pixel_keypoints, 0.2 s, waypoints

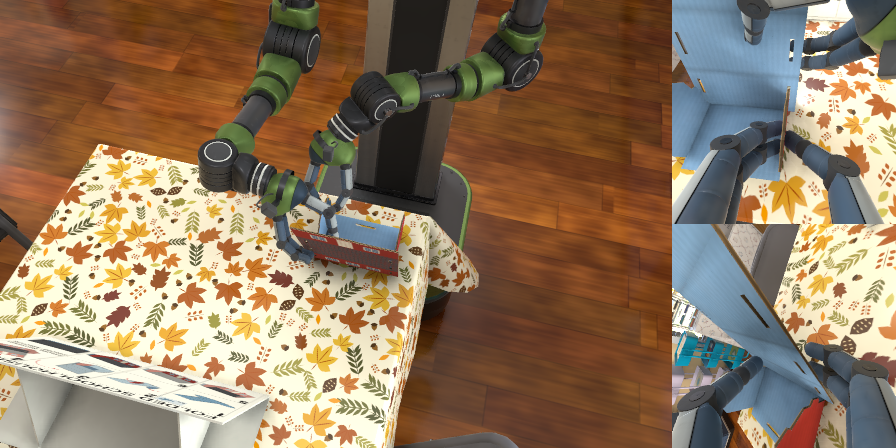R -31 40 1235, 57 81 17, -80 49 36, 45, tips 0 -32 145, 12 31 146, -12 30 147. L -20 -31 1322, -11 98 19, -98 -14 17, 0, tips 0 7 145, 12 -7 146, -12 -7 146. Base. Camera 1113, 3 -60 -80

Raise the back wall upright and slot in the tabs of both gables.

R446446505495515504470538501t500500500i500500500m500497500 L496388502484476503494478503t500478488i500519490m500523488 B500500500
